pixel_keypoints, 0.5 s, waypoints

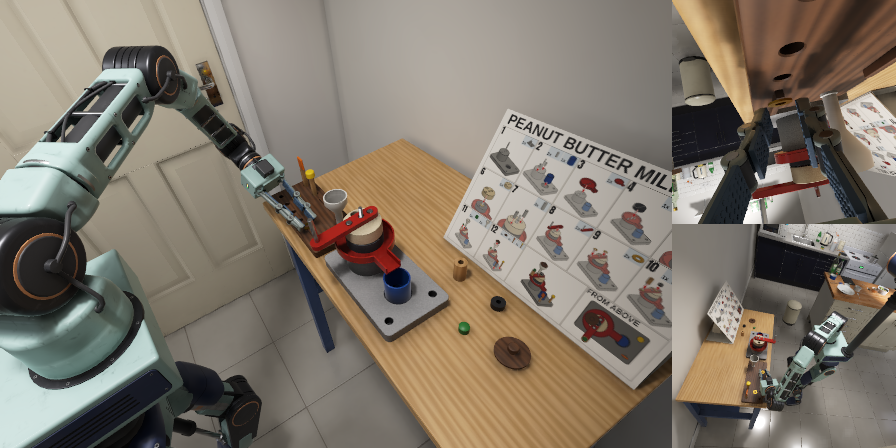R -81 -14 920, 69 70 -19, 70 -56 45, 28. Base. Camera 640, -16 -73 -67

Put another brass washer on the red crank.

R435434490457495492473477495 B500500500
